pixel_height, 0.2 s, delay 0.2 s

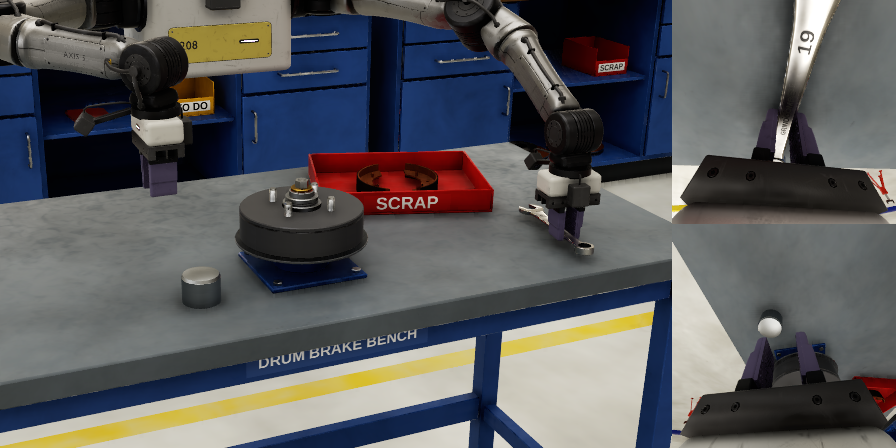R -248 503 1456, 0 100 0, -41 0 91, 30. L 400 657 1686, 0 100 -1, 97 0 26, 19. Base. Camera 682, 1 36 93, 100 -1 0

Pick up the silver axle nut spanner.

R159182179 L525204069500545501481 B500500500
